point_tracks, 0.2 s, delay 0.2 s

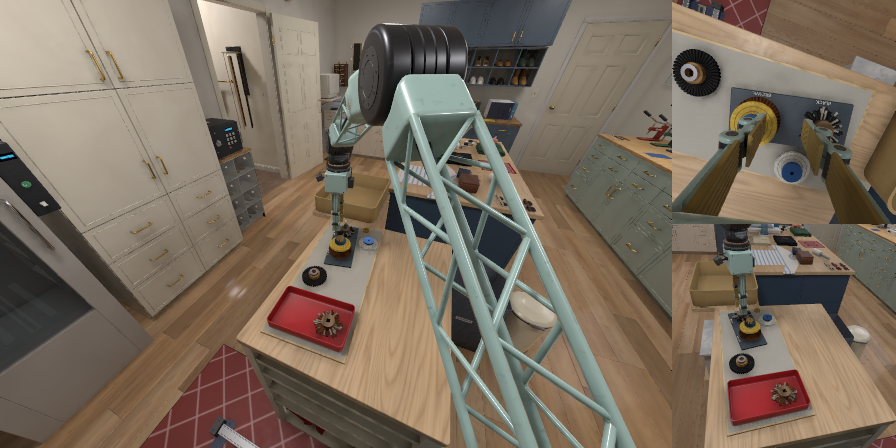R 8 -12 976, 0 82 57, 20 -56 80, 56. Camera 719, 0 -81 -59
0: (337.1, 195.8, 0.907)
1: (335.2, 225.2, 0.945)
2: (338.5, 215.6, 1.006)

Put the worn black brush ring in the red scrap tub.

0: (345.1, 188.2, 0.963)
1: (343.1, 216.2, 1.003)
2: (345.8, 207.3, 1.063)
